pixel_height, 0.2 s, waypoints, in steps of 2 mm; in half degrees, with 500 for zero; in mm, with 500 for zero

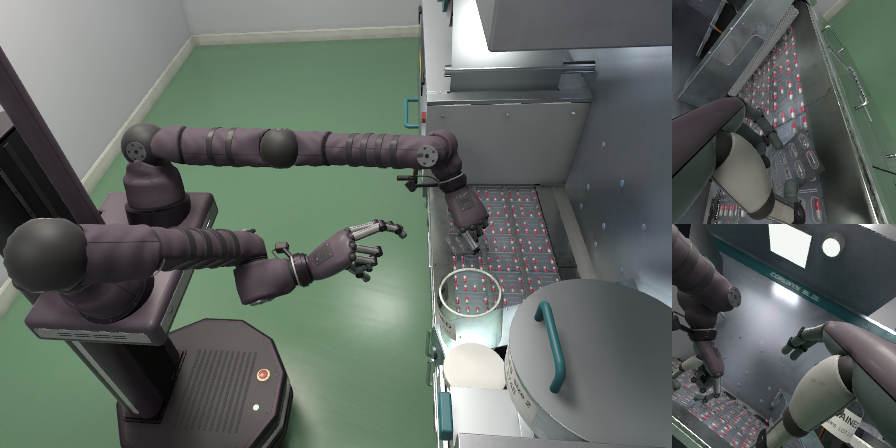R 27 716 635, 82 53 20, 51 -85 13, 114, tips 15 -24 138, 23 109 141, 6 109 141, -10 33 77, -24 29 76. L 241 871 799, 24 97 6, -25 0 97, 23, tips 15 -15 122, 15 -69 122, 7 -37 66, -9 -37 57, -23 -35 52. Camera 1822, -6 70 71, 100 9 0

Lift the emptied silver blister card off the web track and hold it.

R380255553t500499500i500500500m500500500r501500493l501502488 L465242474500500500485t500496499i501505498m500501500r500500500l500500500
